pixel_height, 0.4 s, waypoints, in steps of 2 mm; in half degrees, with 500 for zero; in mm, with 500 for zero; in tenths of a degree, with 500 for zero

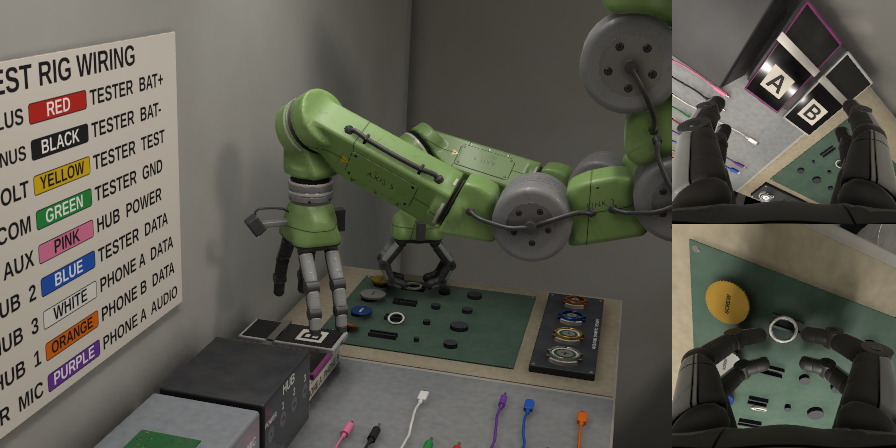R 155 592 1601, 0 100 0, 100 0 4, 33, tips 18 -25 131, 18 25 131, -18 25 130, -18 -25 131. L -27 480 1218, 0 100 1, -37 -1 93, 126, tips 18 74 147, 18 -74 147, -18 -74 147, -18 74 147. Base. Camera 1412, 1 29 96, 100 -2 0

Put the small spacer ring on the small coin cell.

R413290406501500500499i500500500m500499500r500500500 L308303466500500500500
